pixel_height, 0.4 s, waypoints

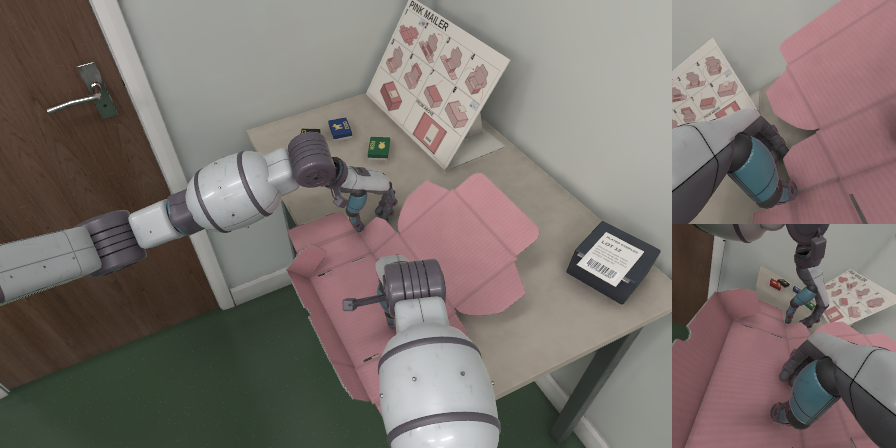R 47 840 565, 0 100 0, -1 0 100, 39, tips 21 28 154, 30 88 154, 6 88 154. L 19 839 807, 2 100 1, -85 2 -53, 44, tips 21 -26 153, 30 -90 155, 6 -90 155. Base. Camera 864, -5 72 69, 100 7 0

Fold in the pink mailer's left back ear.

R390311007502500500503t503497500i500500500m500500500 L360219045503500496499t500500500i500500500m500500500 B500500500
